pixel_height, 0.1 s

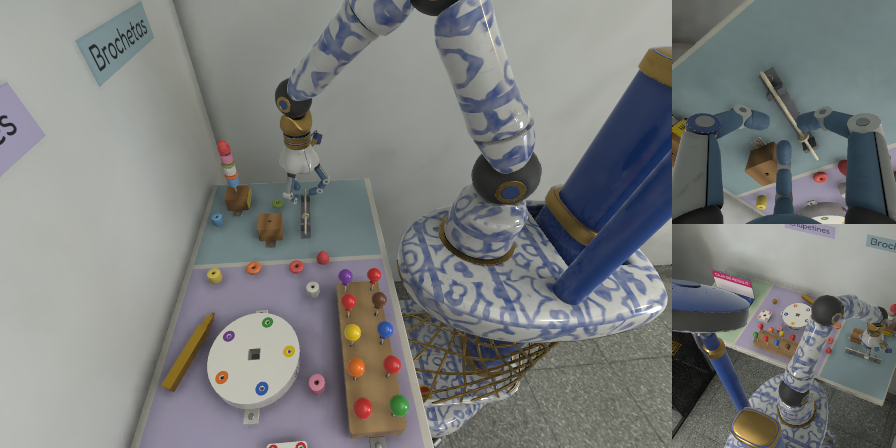R -85 524 622, 0 100 0, 56 0 -83, 33, tips 0 -26 133, 21 12 133, -20 12 133. Base. Camera 576, 0 71 70, 100 0 0

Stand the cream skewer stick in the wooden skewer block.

R302199033500500500492t500505500i496498500m504498500 B500500500
